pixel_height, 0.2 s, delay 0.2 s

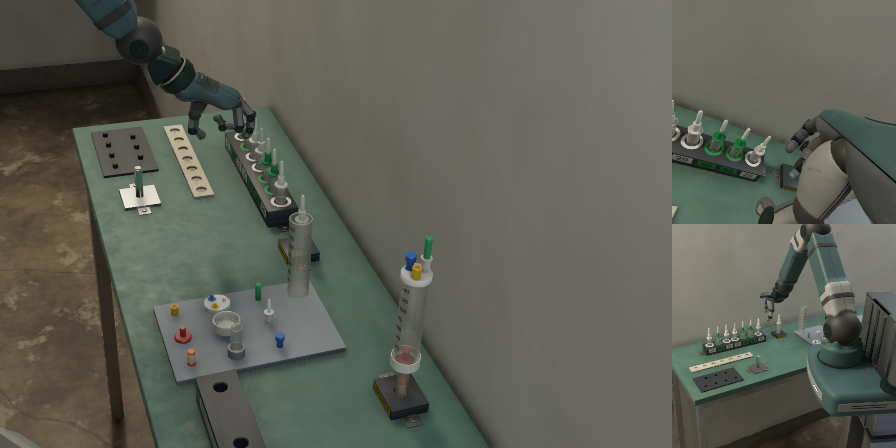R -156 794 1452, 8 98 17, 100 -8 -1, 41, tips 15 8 118, 15 86 118, 6 44 74. Base. Camera 980, 3 56 83, 100 -6 0

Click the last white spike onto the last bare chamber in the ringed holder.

done
